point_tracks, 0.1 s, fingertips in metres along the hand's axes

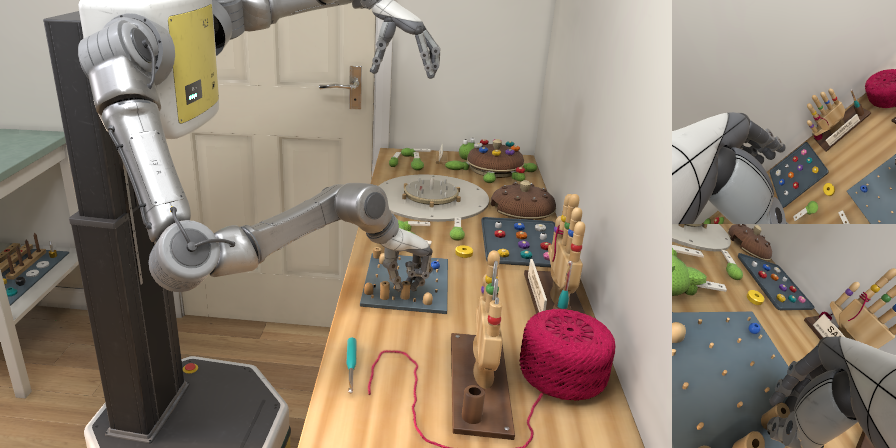R 145 123 1337, 0 90 43, 93 -16 33, 11, tips 16 37 134, 26 63 135, 7 65 135, -11 44 69. L 141 -328 1369, 0 90 43, -98 -10 20, 104, tips 9 10 133, 25 -112 135, 6 -113 135, -11 -113 131. Base. Camera 731, 0 -90 -43
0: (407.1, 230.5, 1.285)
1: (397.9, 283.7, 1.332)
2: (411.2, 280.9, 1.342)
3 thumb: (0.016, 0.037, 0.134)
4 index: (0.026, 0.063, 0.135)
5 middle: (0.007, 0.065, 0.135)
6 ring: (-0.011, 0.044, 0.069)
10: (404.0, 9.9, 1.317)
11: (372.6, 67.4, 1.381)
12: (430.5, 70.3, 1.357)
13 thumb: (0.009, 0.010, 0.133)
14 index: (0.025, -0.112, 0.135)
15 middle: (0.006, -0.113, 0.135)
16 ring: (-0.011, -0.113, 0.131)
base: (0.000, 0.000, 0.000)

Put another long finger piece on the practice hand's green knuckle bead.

0: (407.3, 225.9, 1.281)
1: (400.4, 279.0, 1.329)
2: (409.1, 277.2, 1.336)
3 thumb: (0.017, 0.047, 0.131)
4 index: (0.025, 0.059, 0.134)
5 middle: (0.006, 0.059, 0.133)
6 ring: (-0.011, 0.044, 0.066)
10: (404.0, 9.9, 1.317)
11: (372.5, 67.3, 1.381)
12: (430.4, 70.2, 1.357)
